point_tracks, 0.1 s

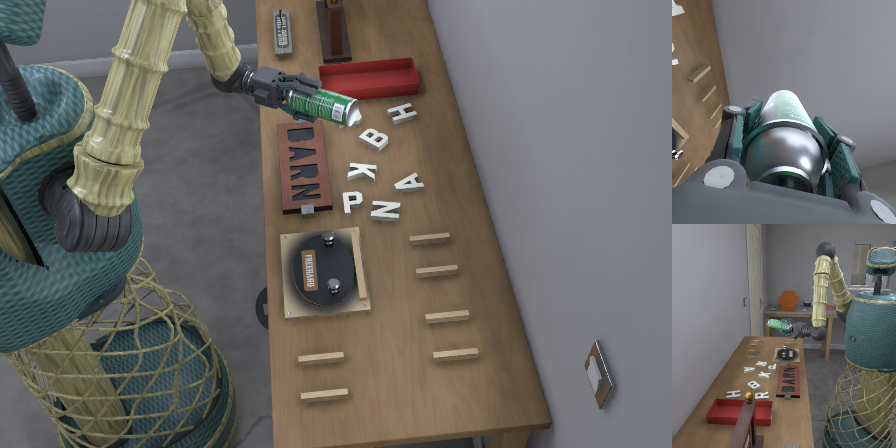R -55 -287 1740, 89 32 -32, -4 -65 -76, 64. Camera 1470, -4 -64 -77
0: (266.7, 86.1, 1.778)
1: (312.3, 113.4, 1.772)
2: (310.0, 85.5, 1.707)

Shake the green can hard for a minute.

0: (308.6, 99.8, 1.743)
1: (355.2, 126.2, 1.733)
2: (354.6, 101.5, 1.676)
